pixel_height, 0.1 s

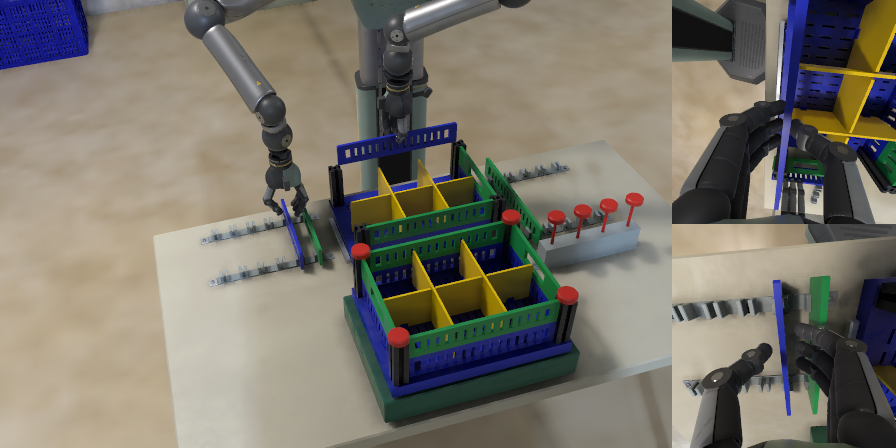R -202 1227 1514, 1 100 1, 96 -1 26, 26, tips 0 -23 145, 23 21 147, 0 21 147, -23 21 147. L 102 1098 1643, -1 100 6, 27 6 -96, 2, tips 0 13 144, 23 -6 146, 0 -6 146, -23 -7 146. Base. Camera 1314, -4 65 76, 100 6 0

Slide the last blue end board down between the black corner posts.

R286207086500500500501t500499500i500500500m500500500r500501500 L396135212500499501498t500475486i500518490m500517492r500514493 B500500500
